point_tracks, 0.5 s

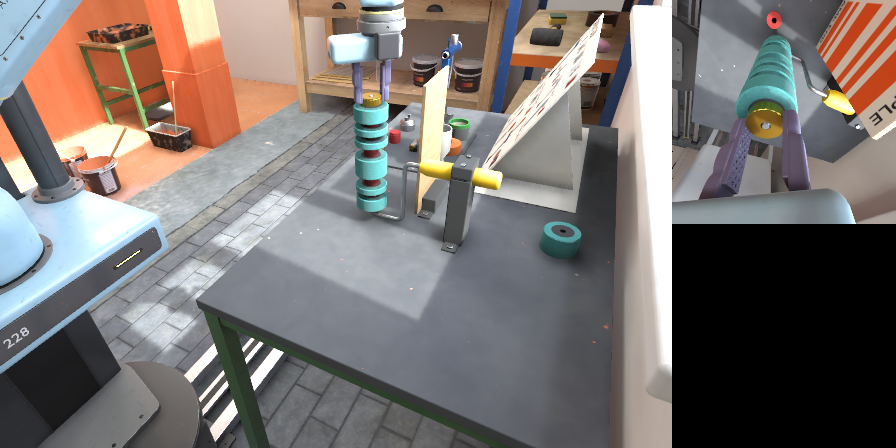R 70 -208 659, 5 82 57, 98 -14 11, 30. Camera 452, -5 -81 -58
0: (380.3, 6.6, 0.590)
1: (364.1, 93.0, 0.657)
2: (394.9, 89.7, 0.662)

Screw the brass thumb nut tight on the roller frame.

0: (379.3, 8.1, 0.586)
1: (372.2, 93.0, 0.658)
2: (384.8, 93.5, 0.653)
